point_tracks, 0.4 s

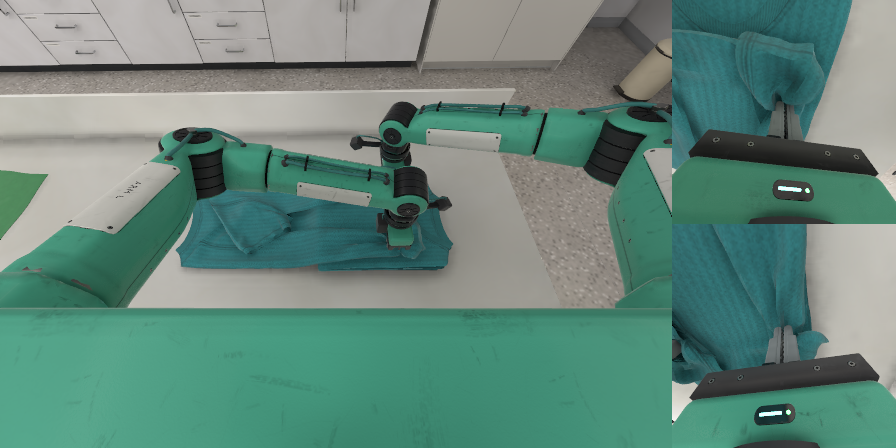R 141 -110 781, 3 50 87, 0 -87 50, 2. L 136 45 694, 2 50 87, 1 87 -50, 2. Base. Head 0 60. Camera 1491, 0 -50 -87
0: (392.2, 152.9, 0.676)
1: (386.1, 186.8, 0.775)
2: (385.4, 180.4, 0.786)
10: (398.5, 215.8, 0.590)
11: (390.6, 245.2, 0.688)
12: (389.7, 237.1, 0.700)
base: (0.000, 0.000, 0.000)
head: (0.001, 1.049)

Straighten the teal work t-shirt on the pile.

0: (393.4, 153.8, 0.679)
1: (386.1, 187.3, 0.778)
2: (385.4, 181.5, 0.788)
10: (399.5, 216.5, 0.591)
11: (390.4, 245.2, 0.690)
12: (389.6, 237.9, 0.700)
head: (0.001, 1.046)
